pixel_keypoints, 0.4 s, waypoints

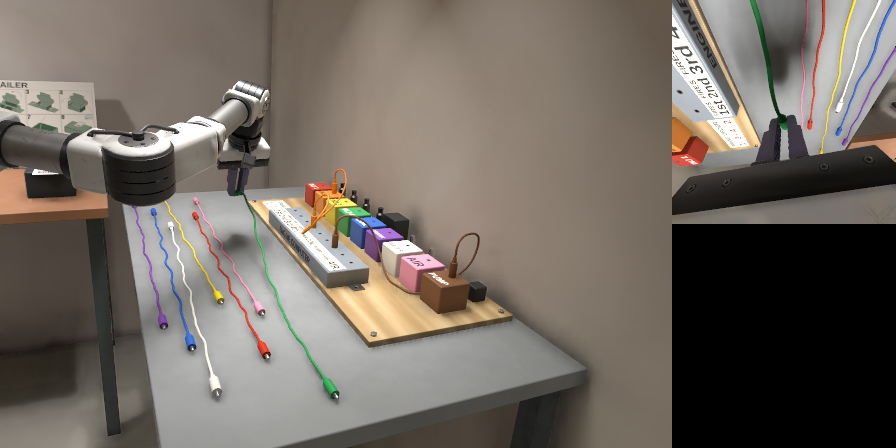R -225 -78 1182, -24 76 60, -86 12 -50, 11. Base. Camera 443, 6 -94 -33

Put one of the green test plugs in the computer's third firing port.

R405315509409398479402399480 B500500500
